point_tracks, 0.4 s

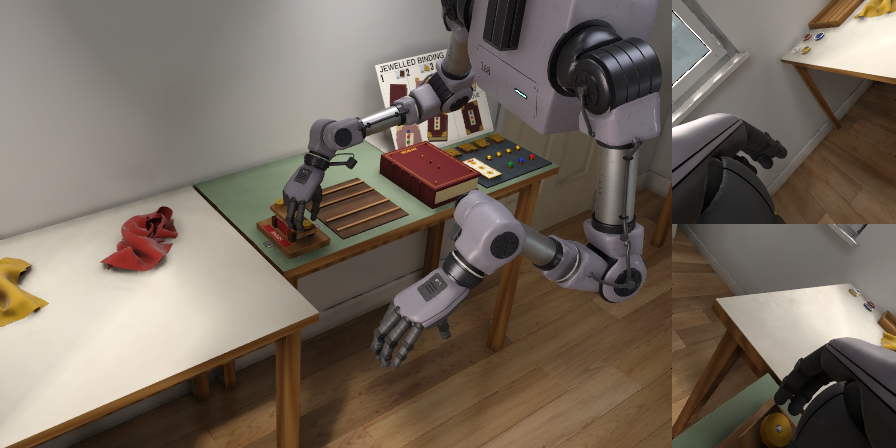R -74 -6 1743, -3 83 56, -57 45 -69, 45, tips 15 16 124, 23 77 125, 5 76 125, -11 40 66, -27 38 59. L 122 185 1120, -4 83 55, 94 -16 30, 96, tips 15 12 123, 26 -105 124, 5 -106 125, -16 -106 122, -40 -102 103. Base. Camera 1039, 4 -83 -55
0: (305.6, 179.0, 1.676)
1: (312.8, 215.0, 1.766)
2: (297.1, 226.6, 1.720)
3: (0.015, 0.016, 0.124)
4: (0.023, 0.077, 0.125)
5: (0.005, 0.076, 0.125)
6: (-0.011, 0.040, 0.066)
7: (-0.027, 0.038, 0.059)
10: (419.5, 279.8, 1.054)
11: (444.0, 331.8, 1.138)
12: (378.0, 346.9, 1.102)
13: (0.015, 0.012, 0.123)
14: (0.026, -0.105, 0.124)
15: (0.005, -0.106, 0.125)
16: (-0.016, -0.106, 0.122)
17: (-0.040, -0.102, 0.103)
base: (0.000, 0.000, 0.000)

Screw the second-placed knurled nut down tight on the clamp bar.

0: (305.8, 178.8, 1.675)
1: (303.4, 213.5, 1.768)
2: (306.7, 228.0, 1.715)
3: (0.015, 0.017, 0.124)
10: (419.3, 279.8, 1.053)
11: (443.8, 331.8, 1.137)
12: (377.8, 346.9, 1.102)
